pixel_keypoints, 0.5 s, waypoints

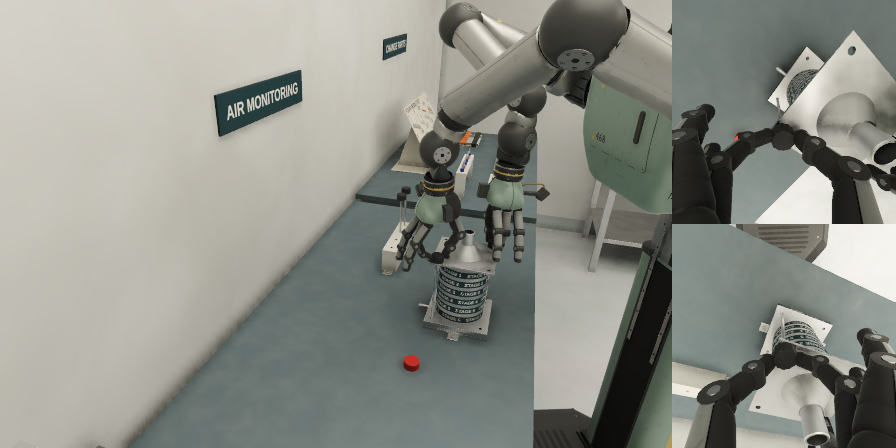R 355 35 1058, -7 91 40, 7 41 -91, 18, tips 0 -18 144, 23 81 144, 0 18 146, -23 79 144. L 218 62 1004, 9 88 46, 98 -17 14, 19, tips 0 18 144, 23 -78 145, 0 -18 145, -23 -78 145. Base. Camera 681, -1 -90 -43

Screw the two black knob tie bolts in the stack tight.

R667447501654518494658524507t500526486i500497502m500459475r500498500 L600465500606533510593546490t500503500i500500500m500497500r500500500 B500500500
